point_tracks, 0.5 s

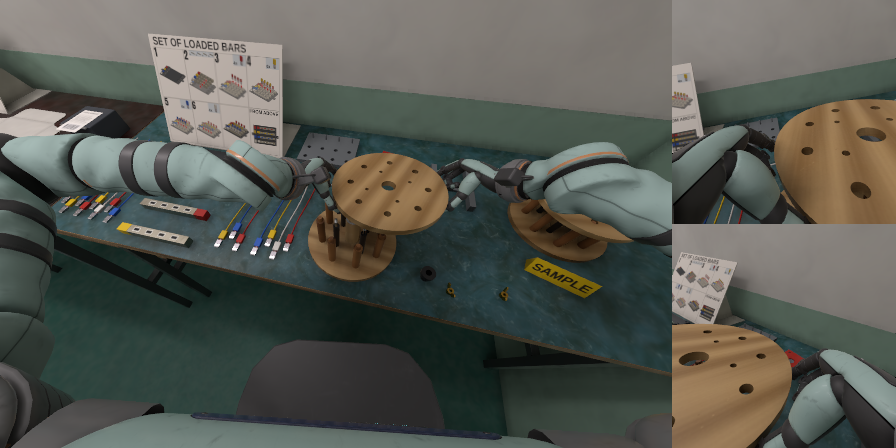R 204 -64 452, -58 43 69, 5 -83 55, 52, tips 15 -6 103, 13 79 106, 5 37 63. L 3 -66 455, 59 45 67, 0 83 -55, 57, tips 14 7 102, 13 -89 104, 5 -37 63. Base. Head 3 49. Camera 499, -1 -55 -83
0: (500.9, 152.7, 0.368)
1: (439.7, 205.2, 0.432)
2: (432.5, 178.3, 0.472)
3: (0.015, -0.006, 0.103)
4: (0.013, 0.079, 0.106)
5: (0.005, 0.037, 0.063)
10: (294.3, 151.1, 0.374)
11: (336.4, 205.3, 0.433)
12: (336.2, 176.7, 0.476)
13: (0.014, 0.007, 0.102)
14: (0.013, -0.089, 0.104)
15: (0.005, -0.037, 0.063)
base: (0.000, 0.000, 0.000)
head: (0.052, 0.848)

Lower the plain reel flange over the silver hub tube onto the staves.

0: (500.4, 152.8, 0.368)
1: (439.1, 205.2, 0.431)
2: (432.1, 178.7, 0.471)
3: (0.018, -0.006, 0.103)
4: (0.014, 0.077, 0.107)
5: (0.005, 0.036, 0.063)
10: (294.9, 150.5, 0.373)
11: (337.0, 204.8, 0.433)
12: (336.6, 176.3, 0.475)
13: (0.017, 0.006, 0.103)
14: (0.015, -0.089, 0.104)
base: (-0.005, -0.005, 0.026)
